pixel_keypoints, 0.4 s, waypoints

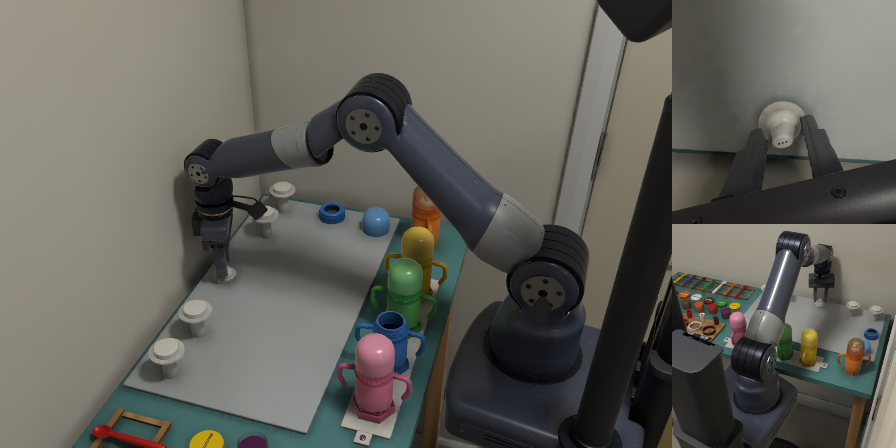R -220 76 1349, 1 82 58, 5 57 -82, 34. Base. Camera 883, -1 -82 -58

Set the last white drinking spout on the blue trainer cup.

R380481499388548494386565506 B500500500
